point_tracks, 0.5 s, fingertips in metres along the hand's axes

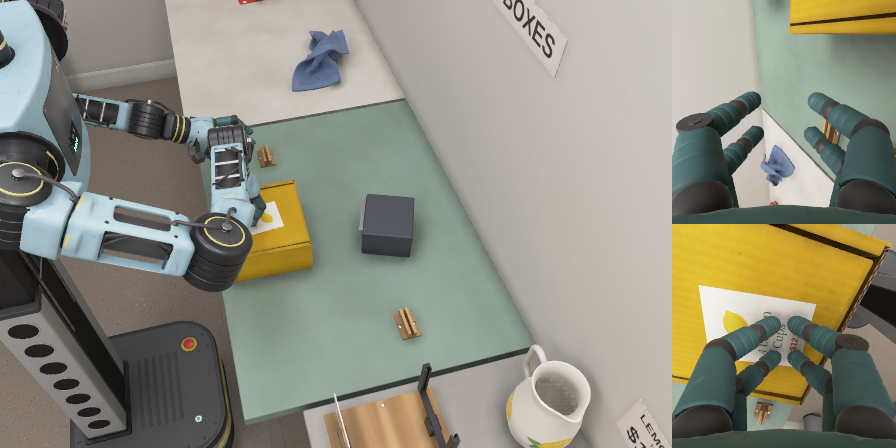R -199 -13 1309, 2 63 78, -87 39 -29, 5, tips 18 -10 131, 19 11 131, -19 11 131, -19 -11 131. L -212 -179 1378, 85 16 51, -48 64 60, 40, tips 18 28 131, 19 -28 131, -19 -28 131, -19 28 131. Base. Camera 1107, 0 -63 -78
0: (235.0, 179.3, 1.215)
1: (248.6, 214.9, 1.312)
2: (238.0, 219.4, 1.305)
3 thumb: (0.018, -0.010, 0.131)
4 index: (0.019, 0.011, 0.131)
5 middle: (-0.019, 0.011, 0.131)
6 ring: (-0.019, -0.011, 0.131)
10: (191.3, 131.8, 1.318)
11: (237.0, 153.8, 1.396)
12: (247.3, 135.0, 1.360)
13 thumb: (0.018, 0.028, 0.131)
14 index: (0.019, -0.028, 0.131)
15 middle: (-0.019, -0.028, 0.131)
16 ring: (-0.019, 0.028, 0.131)
base: (0.000, 0.000, 0.000)

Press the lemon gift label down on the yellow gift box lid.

0: (235.4, 181.9, 1.221)
1: (248.8, 217.2, 1.318)
2: (238.3, 221.6, 1.311)
3 thumb: (0.019, -0.011, 0.131)
5 middle: (-0.019, 0.011, 0.132)
6 ring: (-0.019, -0.010, 0.132)
10: (191.6, 131.9, 1.318)
11: (237.2, 153.9, 1.397)
12: (247.5, 135.1, 1.361)
